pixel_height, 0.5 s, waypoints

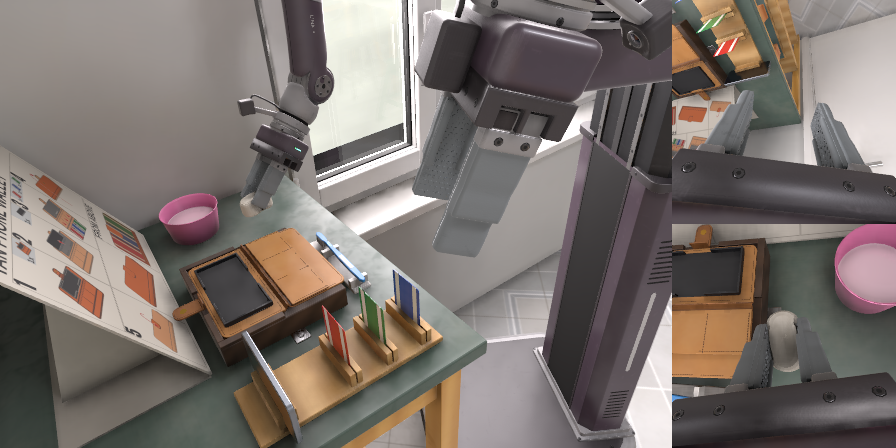R -194 406 713, -54 71 -45, -65 0 76, 27. L 54 175 268, -33 94 -1, 5 0 -100, 59. Base. Camera 499, -7 56 83, 99 12 0

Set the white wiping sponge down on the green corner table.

R252194087500504500499 L446206323 B500500500
